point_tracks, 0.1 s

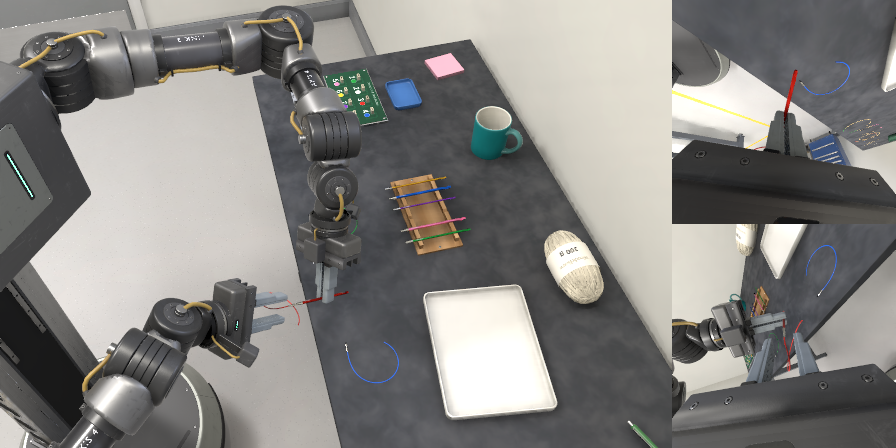R -97 138 1065, 65 -6 76, -15 97 20, 28. L -19 124 1153, -6 93 36, 74 29 -61, 3. Camera 1081, -3 -62 -78
0: (218.4, 320.4, 0.974)
1: (277.8, 293.7, 1.060)
2: (274.1, 321.2, 1.070)
10: (328.3, 230.4, 1.109)
11: (329.2, 295.5, 1.146)
12: (319.6, 290.8, 1.160)

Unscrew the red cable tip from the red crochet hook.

0: (227.3, 317.9, 0.988)
1: (286.6, 292.4, 1.073)
2: (280.5, 318.3, 1.086)
10: (328.4, 230.2, 1.109)
11: (328.6, 295.0, 1.147)
12: (320.3, 290.9, 1.159)
